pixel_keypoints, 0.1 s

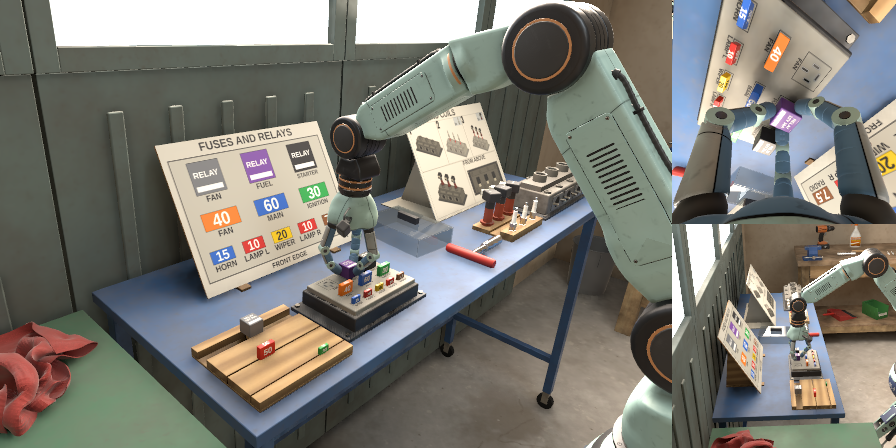R 26 79 966, -5 92 40, -74 -30 60, 28, tips 0 -19 144, 20 11 146, -22 10 146. Base. Camera 507, 4 -92 -38

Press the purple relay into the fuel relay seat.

R516473500523568498502553502t500499499i502501499m498501499
